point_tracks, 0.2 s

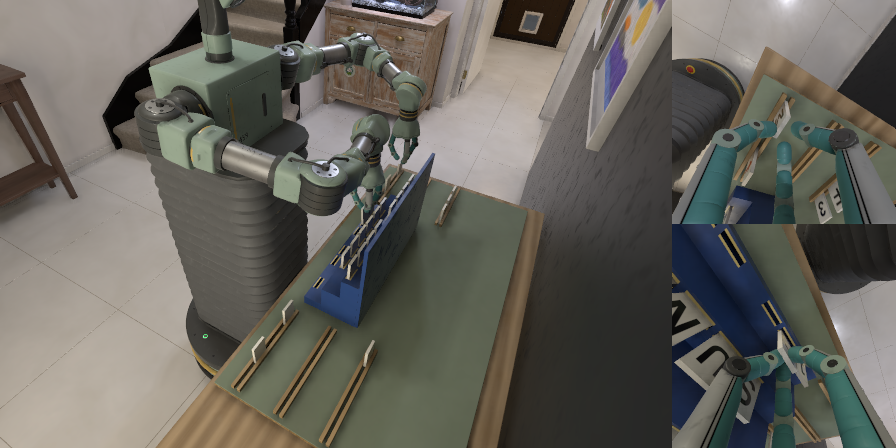R 89 -50 1113, 0 77 64, -4 -64 77, 2, tips 0 -7 146, 11 7 147, -6 2 146. L 234 -234 1343, 0 76 65, 85 -34 39, 20, tips 0 18 146, 15 -9 146, -15 -9 146. Base. Camera 804, 4 -74 -67
0: (367.8, 170.5, 1.036)
1: (366.0, 208.0, 1.105)
2: (365.3, 203.5, 1.121)
3: (0.000, -0.007, 0.146)
4: (0.011, 0.007, 0.147)
5: (-0.006, 0.002, 0.146)
10: (405.7, 125.0, 1.265)
11: (406.0, 155.1, 1.351)
12: (397.2, 158.2, 1.335)
13: (0.000, 0.018, 0.146)
14: (0.015, -0.009, 0.146)
15: (-0.015, -0.009, 0.146)
base: (0.000, 0.000, 0.000)

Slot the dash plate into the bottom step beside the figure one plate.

0: (367.3, 172.0, 1.044)
1: (365.3, 209.3, 1.111)
2: (364.5, 205.3, 1.127)
3: (0.000, 0.004, 0.140)
4: (-0.007, -0.004, 0.135)
5: (0.009, -0.005, 0.135)
15: (-0.015, -0.008, 0.146)
